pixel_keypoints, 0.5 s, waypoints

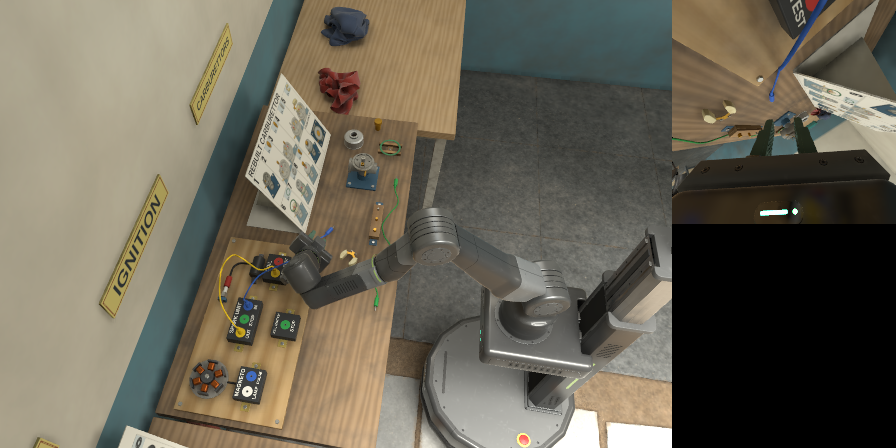R -54 43 1541, 15 -36 92, -76 -63 -12, 28. Base. Camera 1420, -3 -54 -84

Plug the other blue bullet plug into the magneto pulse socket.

R468523563494513548481503561 B500500500
